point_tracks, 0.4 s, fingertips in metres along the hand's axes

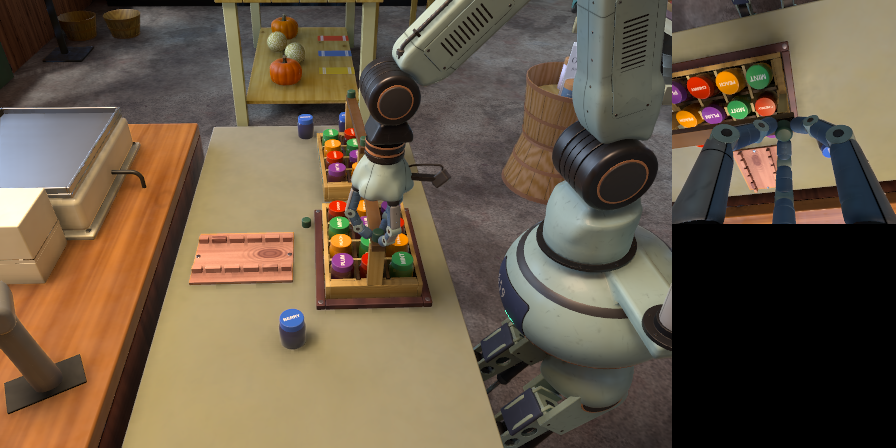R 72 13 869, -1 78 63, -60 50 -62, 19, tips 0 -18 146, 15 8 146, -15 9 146. Base. Camera 715, 1 -78 -63
0: (382.1, 170.4, 0.793)
1: (384.0, 224.8, 0.881)
2: (371.1, 236.7, 0.856)
3 thumb: (0.000, -0.018, 0.146)
4 index: (0.015, 0.008, 0.146)
5 middle: (-0.015, 0.009, 0.146)
base: (0.000, 0.000, 0.000)

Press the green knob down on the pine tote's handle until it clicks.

0: (382.0, 170.6, 0.793)
1: (386.1, 222.9, 0.885)
2: (368.7, 239.0, 0.852)
3 thumb: (0.000, -0.024, 0.146)
4 index: (0.021, 0.012, 0.146)
5 middle: (-0.021, 0.012, 0.146)
